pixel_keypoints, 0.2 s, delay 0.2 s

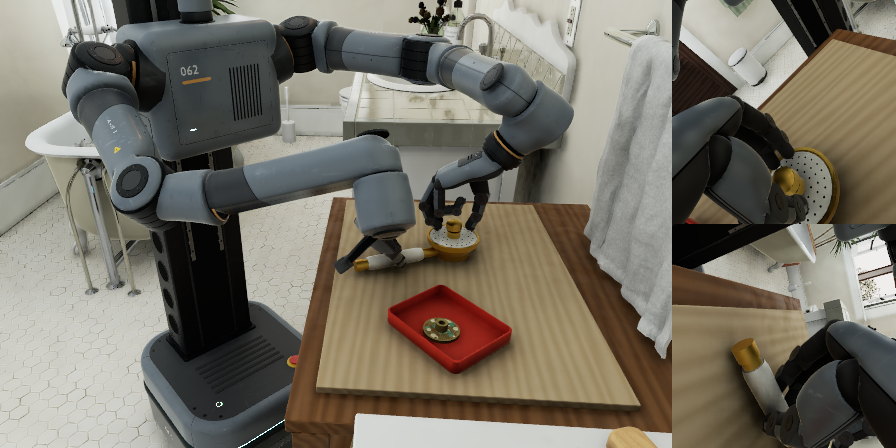R 94 48 878, 45 59 67, -41 -53 75, 15, tips 17 26 123, 25 59 125, 6 56 124, -14 43 56. L 199 -6 889, 1 88 47, 97 11 -24, 36, tips 17 -20 123, 26 -73 124, 6 -73 124, -13 -40 66. Camera 490, -1 -88 -47

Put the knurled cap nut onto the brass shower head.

R525477500558548507552537494t504530489i499484494m500487493r500500500 L624393497635494504599494490t500500500i500500500m500501500r500500500
